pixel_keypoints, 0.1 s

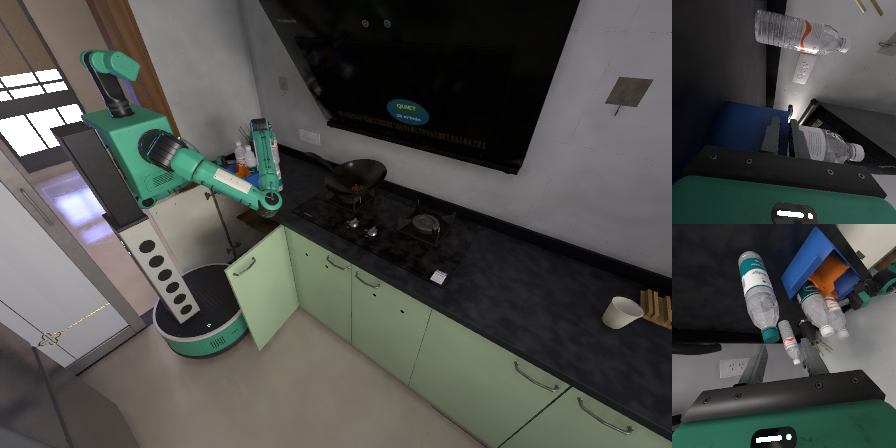R -377 -406 1466, -16 15 98, -99 -6 -15, 50. L -614 -383 1766, 97 -17 16, -4 -78 -63, 14. Base. Camera 1687, -3 -78 -63

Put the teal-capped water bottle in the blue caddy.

R429358510438376509425378509 L383413501403407504403411498 B500500500
